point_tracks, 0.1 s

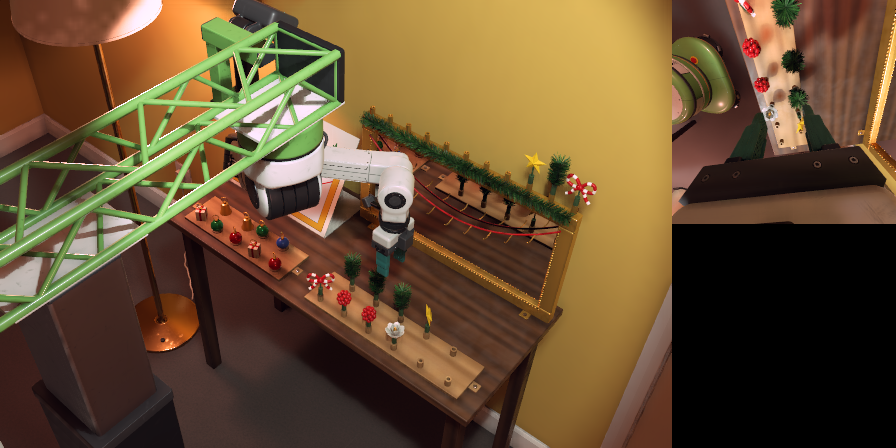R 129 90 1822, 0 73 69, 66 -52 55, 51. Base. Camera 1545, 0 -73 -69
0: (392.8, 224.3, 1.739)
1: (380.7, 270.1, 1.802)
2: (399.6, 253.5, 1.841)
base: (0.000, 0.000, 0.000)

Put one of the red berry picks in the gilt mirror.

0: (378.4, 244.9, 1.762)
1: (366.8, 289.5, 1.824)
2: (385.7, 272.7, 1.863)
